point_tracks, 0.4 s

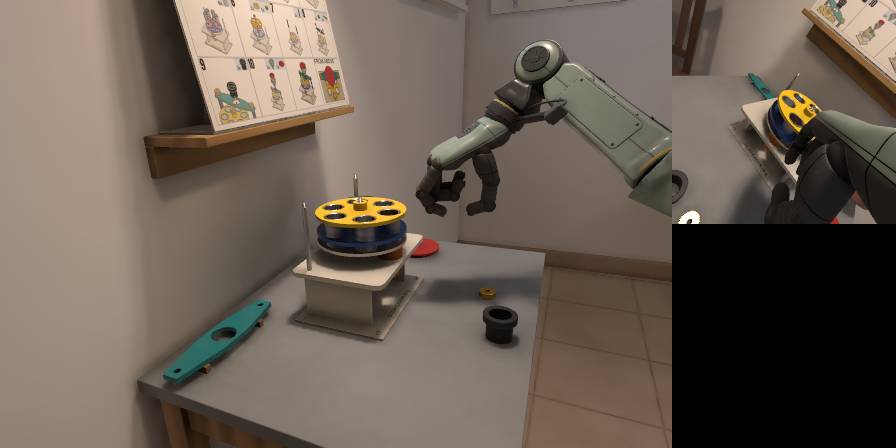R 203 -13 743, 3 95 32, -100 1 8, 17, tips 22 31 128, 23 82 130, 8 52 89, -13 48 79. Camera 397, -6 -94 -32
0: (459.2, 143.9, 0.704)
1: (465.9, 214.9, 0.742)
2: (443.9, 215.1, 0.745)
3: (0.022, 0.031, 0.128)
4: (0.023, 0.082, 0.130)
5: (0.008, 0.052, 0.089)
6: (-0.013, 0.048, 0.079)

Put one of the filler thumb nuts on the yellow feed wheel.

0: (468.4, 158.0, 0.711)
1: (475.2, 227.6, 0.748)
2: (453.2, 227.9, 0.751)
3: (0.023, 0.031, 0.128)
4: (0.023, 0.082, 0.131)
6: (-0.014, 0.048, 0.079)
